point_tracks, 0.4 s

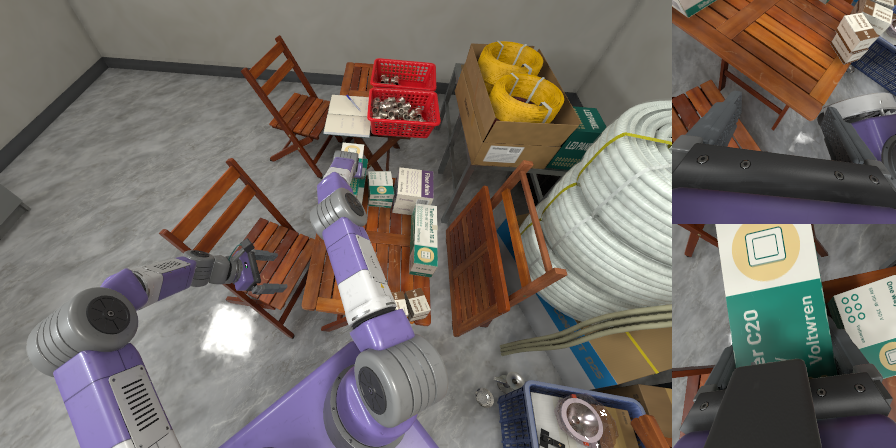R 49 -184 1138, 9 -2 100, 99 13 -9, 84. L -169 137 884, 72 15 68, 35 77 -53, 94. Camera 1448, 0 -57 -82
0: (346.4, 167.6, 1.019)
1: (334.2, 171.0, 1.143)
2: (362.5, 174.2, 1.133)
10: (236.2, 269.2, 0.802)
11: (280.7, 288.9, 0.853)
12: (270.7, 254.6, 0.914)

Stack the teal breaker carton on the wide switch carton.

0: (346.8, 165.7, 0.999)
1: (332.7, 169.2, 1.123)
2: (364.2, 172.9, 1.114)
10: (236.1, 269.1, 0.802)
11: (280.7, 288.8, 0.853)
12: (270.7, 254.5, 0.914)
